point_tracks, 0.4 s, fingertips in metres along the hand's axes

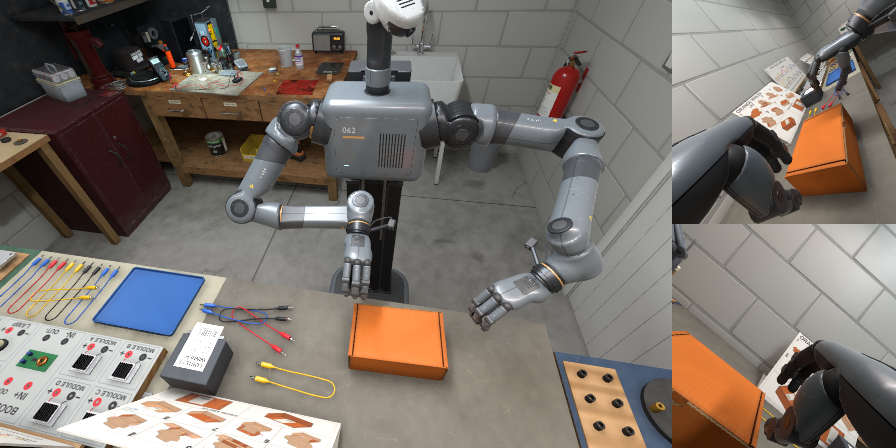R 61 162 807, -6 98 18, -11 17 -98, 43, tips 17 17 124, 26 77 125, 6 78 125, -15 78 121. L 338 205 733, -32 76 57, 88 2 47, 31, tips 17 -23 123, 26 -71 125, 6 -70 124, -15 -71 121. Base. Camera 831, -4 -71 -70
0: (362.7, 241.1, 0.786)
1: (359.7, 283.1, 0.838)
2: (358.8, 292.3, 0.776)
3 thumb: (0.017, 0.017, 0.124)
4 index: (0.026, 0.077, 0.125)
5 middle: (0.006, 0.078, 0.125)
6 ring: (-0.015, 0.078, 0.121)
10: (516.5, 278.2, 0.664)
11: (490.3, 311.4, 0.745)
12: (475.2, 314.0, 0.721)
13 thumb: (0.017, -0.023, 0.123)
14 index: (0.026, -0.071, 0.125)
15 middle: (0.006, -0.070, 0.124)
16 ring: (-0.015, -0.071, 0.121)
base: (0.000, 0.000, 0.000)

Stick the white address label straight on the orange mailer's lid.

0: (332.6, 242.5, 0.802)
1: (329.6, 286.5, 0.840)
2: (327.1, 292.8, 0.780)
3 thumb: (0.017, 0.021, 0.124)
4 index: (0.026, 0.075, 0.125)
5 middle: (0.006, 0.075, 0.125)
6 ring: (-0.015, 0.076, 0.121)
10: (516.8, 278.2, 0.665)
11: (490.5, 311.5, 0.745)
12: (475.5, 314.1, 0.721)
13 thumb: (0.017, -0.022, 0.124)
base: (0.000, 0.000, 0.001)
